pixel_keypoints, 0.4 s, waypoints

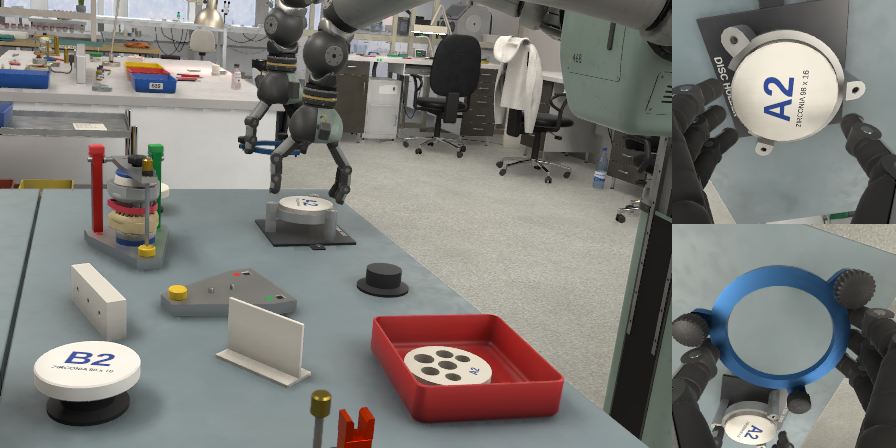R -120 -160 1506, -8 96 27, 79 -10 60, 102, tips 0 -63 145, 23 54 147, 0 57 147, -23 50 147. L -49 -63 1311, -14 96 26, -99 -10 -14, 96, tips 0 58 145, 23 -56 147, 0 -56 147, -23 -47 147. Base. Camera 1241, 8 -96 -27

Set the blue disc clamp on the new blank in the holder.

R447292484420384487465381482t500534500i500479500m500482501r500482499 L488295446437392447515410451t500508500i500490500m500490500r500483500 B500500500
